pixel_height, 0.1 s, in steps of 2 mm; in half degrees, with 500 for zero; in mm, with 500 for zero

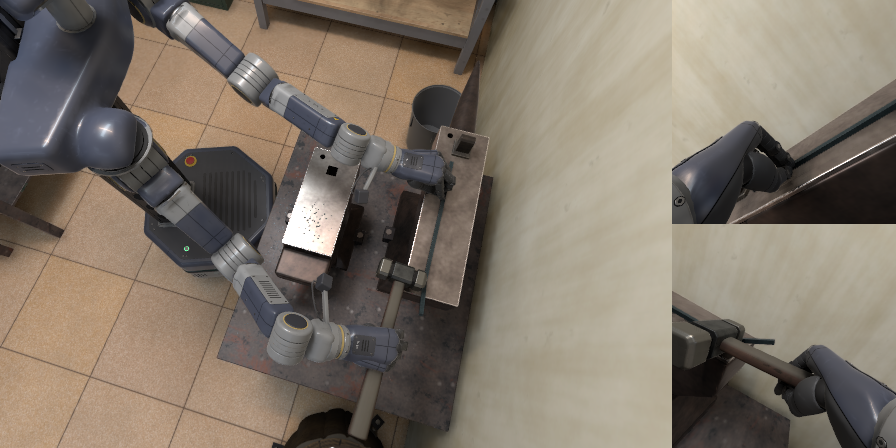R 119 818 41, 46 88 10, 88 -43 -22, 0, tips 12 54 116, 20 43 119, 6 40 77, -10 35 68, -23 36 63. L 234 799 348, 57 81 -13, -79 58 18, 0, tips 13 -41 124, 22 -49 125, 4 -52 125, -12 -46 121, -28 -49 109. Camera 1646, 0 95 32, 100 0 0

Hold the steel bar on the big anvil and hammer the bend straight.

R393334416504500500501t501487505i499516507m501501495r501502494l502502495 L439192422500500501500t501497499i500499500m500502500r500501500l500500500
